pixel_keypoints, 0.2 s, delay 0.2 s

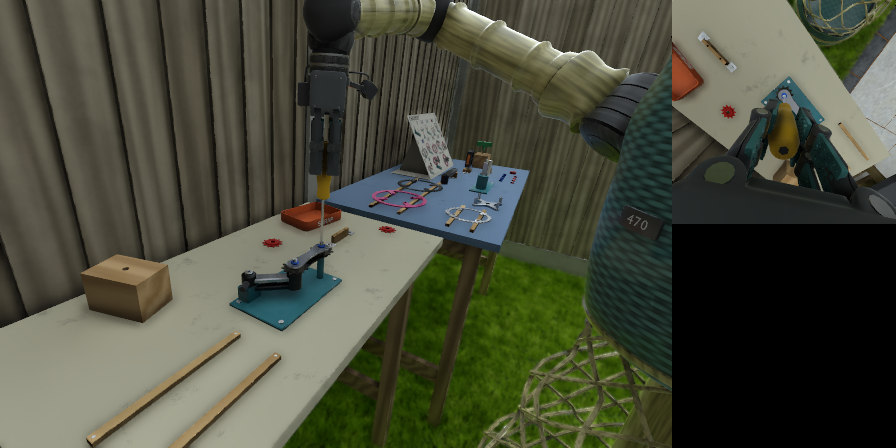R -20 -109 607, -6 93 37, 1 37 -93, 24. Camera 369, 6 -92 -38

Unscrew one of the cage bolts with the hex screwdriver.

R492298499495405485481408515
